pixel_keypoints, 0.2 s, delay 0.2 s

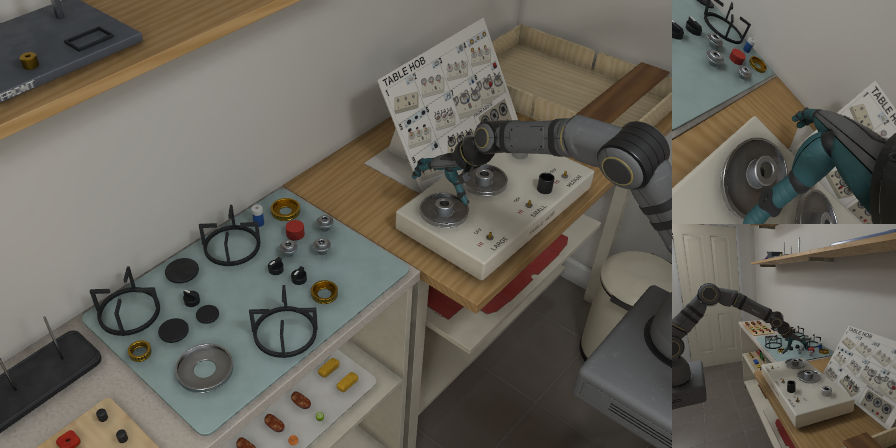R 229 -72 1624, 1 75 66, -72 -45 52, 81, tips 12 -28 92, 18 107 92, 4 107 94. Base. Camera 1159, -3 -75 -66

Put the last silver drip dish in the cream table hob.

R607383500621464500584435500t500500500i500500500m500501499 B515612501
